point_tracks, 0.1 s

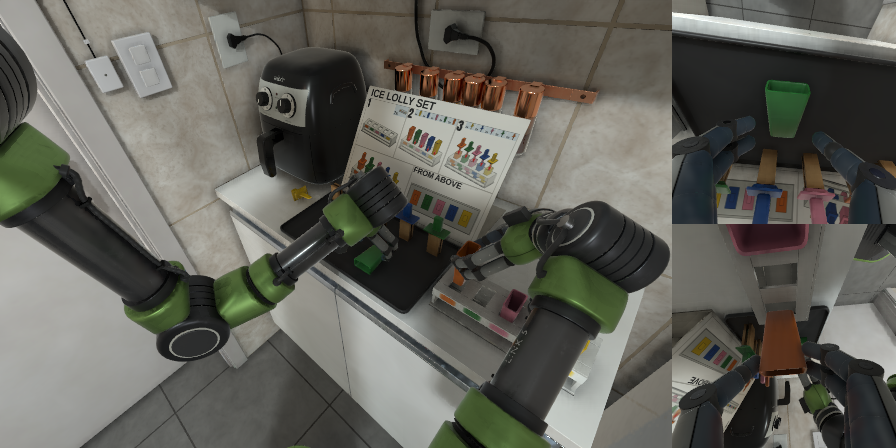R 236 54 558, -40 30 87, -69 53 -50, 41, tips 0 -31 145, 12 27 146, -12 28 146. L 83 45 714, 32 51 80, -74 -40 55, 62, tips 0 40 146, 12 -39 147, -12 -39 146. Base. Camera 1489, -9 -75 -66
0: (533.5, 235.4, 0.454)
1: (477.4, 244.0, 0.573)
2: (460.8, 263.9, 0.543)
3: (0.000, -0.031, 0.145)
4: (0.012, 0.027, 0.146)
5: (-0.012, 0.028, 0.146)
10: (357.8, 214.5, 0.618)
11: (357.7, 235.5, 0.736)
12: (386.8, 251.1, 0.691)
13: (0.000, 0.040, 0.146)
14: (0.012, -0.039, 0.147)
15: (-0.012, -0.039, 0.146)
base: (0.000, 0.000, 0.000)

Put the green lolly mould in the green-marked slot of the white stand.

0: (531.4, 246.2, 0.465)
1: (474.0, 253.4, 0.580)
2: (461.5, 268.5, 0.557)
3: (0.000, -0.021, 0.143)
4: (0.012, 0.019, 0.144)
5: (-0.012, 0.019, 0.145)
10: (360.1, 222.0, 0.641)
11: (361.0, 241.9, 0.757)
12: (386.4, 255.9, 0.716)
13: (0.000, 0.035, 0.146)
14: (0.012, -0.034, 0.147)
15: (-0.012, -0.034, 0.146)
